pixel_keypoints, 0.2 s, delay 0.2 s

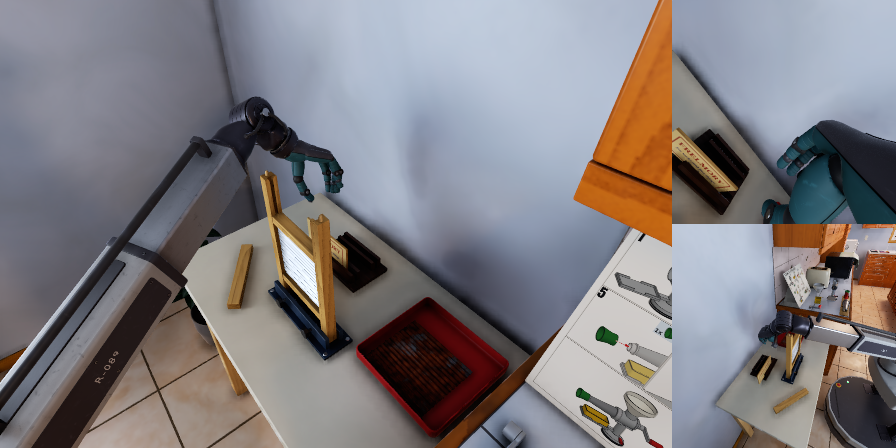R -35 -74 914, 23 88 41, 79 -41 46, 38, tips 15 21 122, 21 74 123, 4 74 123, -12 75 119, -27 76 107. Base. Camera 798, -4 -76 -64

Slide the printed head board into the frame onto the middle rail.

R467406608471482593493467594t500500500i500499500m500500500r500500500l500500500 B500500500
